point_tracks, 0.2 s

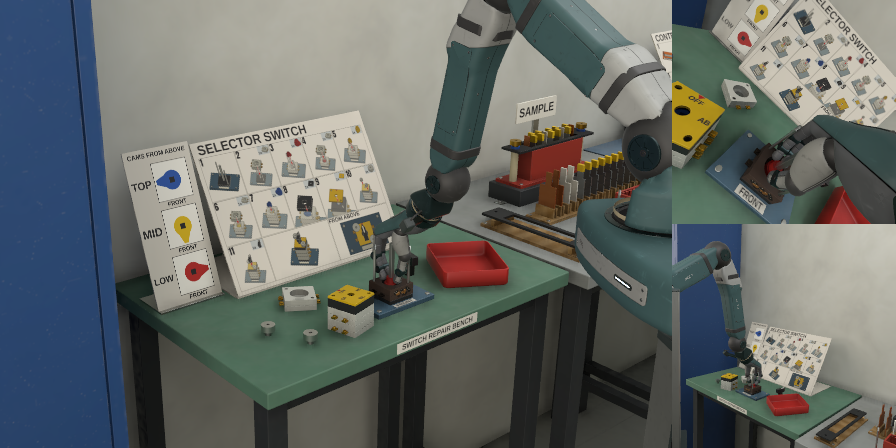R 102 92 1735, -1 93 36, -64 -28 71, 14, tips 15 32 124, 24 61 125, 7 61 125. Base. Camera 757, 0 -93 -36
0: (392.4, 211.7, 1.692)
1: (397.0, 276.0, 1.723)
2: (384.4, 270.3, 1.747)
3: (0.015, 0.032, 0.124)
4: (0.024, 0.061, 0.125)
5: (0.007, 0.061, 0.125)
base: (0.000, 0.000, 0.000)

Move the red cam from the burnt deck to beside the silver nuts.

0: (392.4, 212.1, 1.692)
1: (394.4, 275.2, 1.728)
2: (386.9, 271.7, 1.742)
3: (0.016, 0.038, 0.122)
4: (0.023, 0.057, 0.124)
5: (0.007, 0.059, 0.124)
